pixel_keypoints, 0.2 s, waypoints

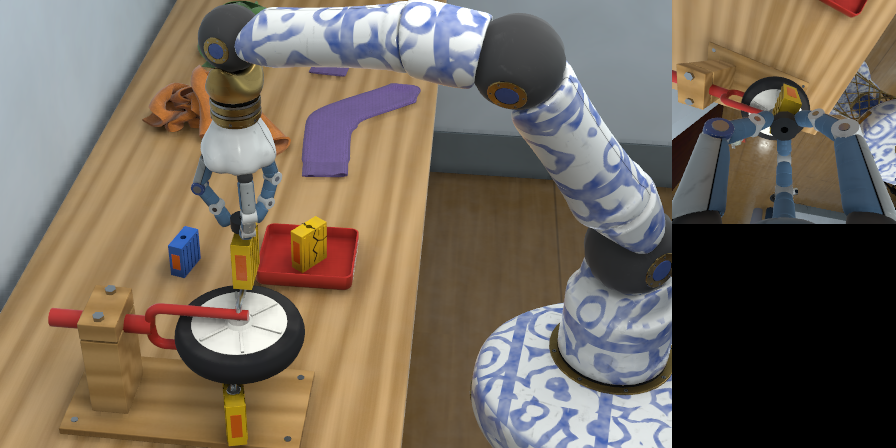R -117 -5 1399, 0 81 59, 96 16 -21, 27, tips 0 -22 146, 19 12 146, -17 10 146. Base. Camera 1091, 0 -81 -58

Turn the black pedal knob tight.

R401369500387489498426494501t500499500i501500500m499501500 B500500500
